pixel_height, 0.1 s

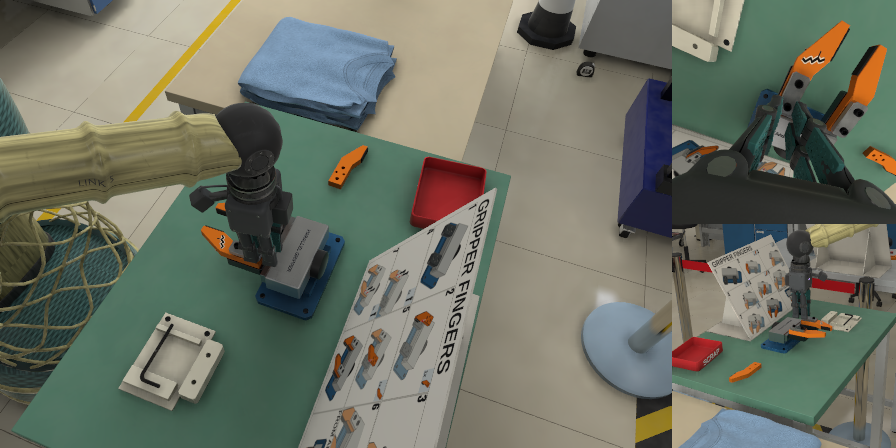R -97 687 452, 0 100 0, 22 0 98, 16. Camera 787, 2 81 59, 100 -2 0

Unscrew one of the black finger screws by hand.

R259250101499557500500
